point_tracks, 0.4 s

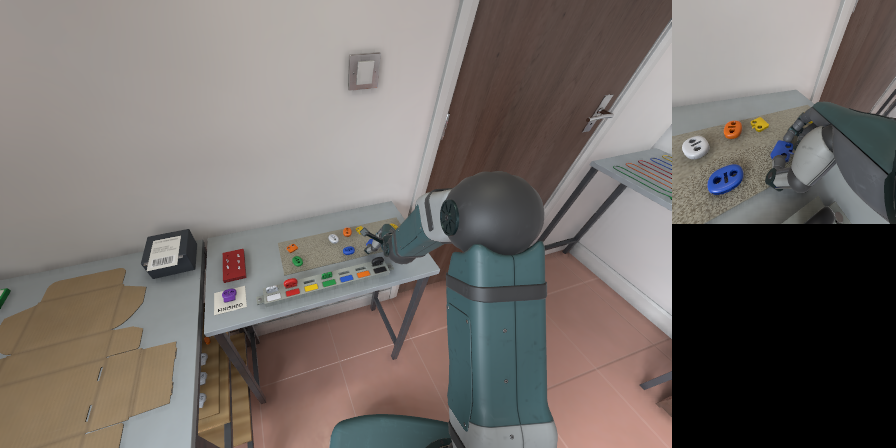R 112 62 893, -46 40 79, 52 -60 60, 15, tips 17 25 106, 17 66 108, 7 44 69. Base. Head 7 44. Camera 683, 0 -72 -69
0: (393.0, 228.0, 0.798)
1: (367.3, 245.9, 0.882)
2: (372.2, 238.9, 0.903)
3: (0.017, 0.025, 0.106)
4: (0.017, 0.066, 0.108)
5: (0.007, 0.044, 0.069)
base: (0.000, 0.000, 0.000)
head: (0.124, 0.767)

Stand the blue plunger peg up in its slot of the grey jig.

0: (373.9, 216.1, 0.805)
1: (369.4, 247.6, 0.876)
2: (368.0, 240.3, 0.899)
3: (0.017, 0.027, 0.105)
4: (0.018, 0.063, 0.107)
5: (0.007, 0.043, 0.069)
